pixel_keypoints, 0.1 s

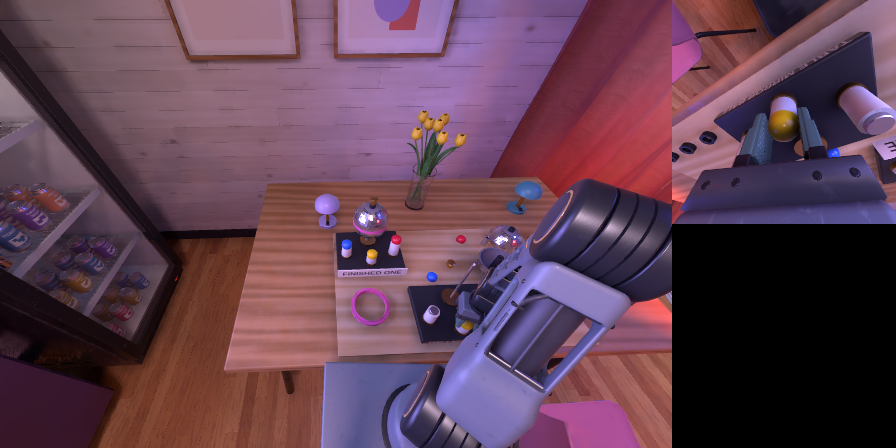R 364 270 689, 0 68 73, -95 -22 21, 34. Base. Camera 776, 0 -68 -73

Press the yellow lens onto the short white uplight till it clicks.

R648614500643649498616639502 B500500500
